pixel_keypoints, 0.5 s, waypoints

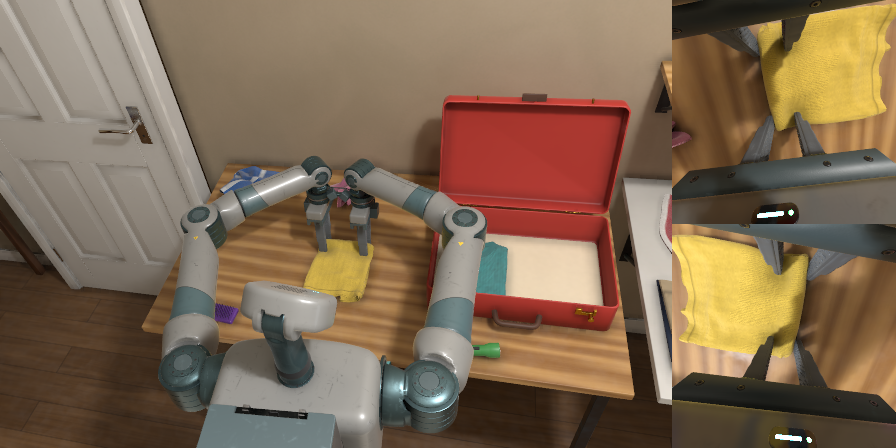R 87 67 1697, 8 77 63, 24 -63 74, 38. L -33 56 1726, 9 77 63, -25 63 -74, 38. Base. Camera 2050, -11 -69 -72

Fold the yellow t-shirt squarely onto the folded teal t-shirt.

R526488499526541503529527496 L484482499487536503490522496
